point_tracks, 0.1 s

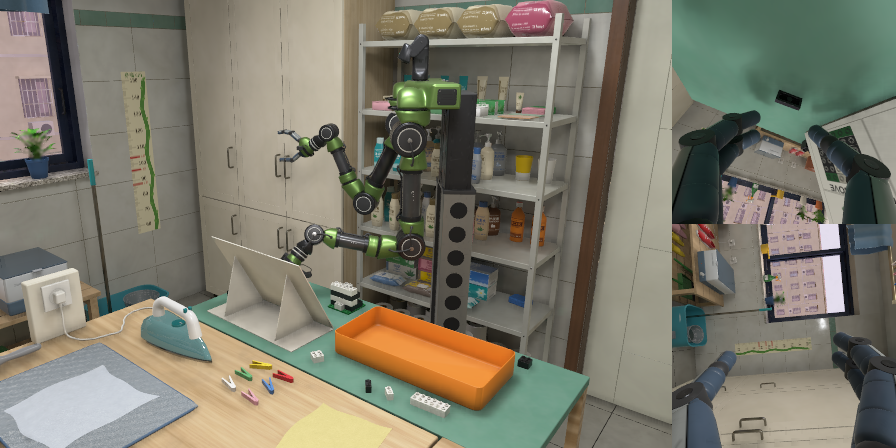R -242 -352 2458, -95 -9 30, 0 -96 -29, 106, tips 0 -63 146, 12 61 147, -12 61 147. L -219 213 2021, -53 63 57, -34 46 -82, 52, tips 0 36 145, 12 -34 147, -12 -33 146. Base. Camera 840, 0 -96 -29
0: (306.2, 146.3, 2.423)
1: (281.7, 158.9, 2.477)
2: (280.9, 130.9, 2.440)
3: (0.000, -0.063, 0.146)
4: (0.012, 0.061, 0.147)
5: (-0.012, 0.061, 0.147)
10: (291.5, 261.2, 1.953)
11: (271.6, 285.8, 1.991)
12: (279.9, 275.2, 2.050)
13: (0.000, 0.036, 0.145)
14: (0.012, -0.034, 0.147)
15: (-0.012, -0.033, 0.146)
base: (0.000, 0.000, 0.000)

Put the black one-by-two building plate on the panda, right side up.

10: (289.1, 258.6, 1.958)
11: (271.7, 285.2, 1.993)
12: (279.2, 275.6, 2.051)
13: (0.000, 0.033, 0.145)
14: (0.012, -0.031, 0.147)
15: (-0.012, -0.031, 0.146)
